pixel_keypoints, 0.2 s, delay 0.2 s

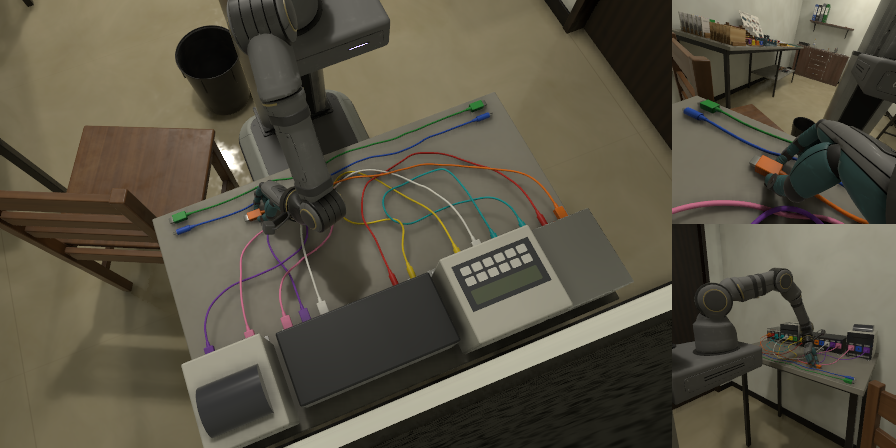R -156 -24 1045, -45 49 75, -37 -87 34, 5, tips 14 27 104, 13 52 104, 5 37 56. Base. Camera 974, -5 -35 -94

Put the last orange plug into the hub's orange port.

R444421466425482467420470465t501512496i502488496m500501496 B500500500
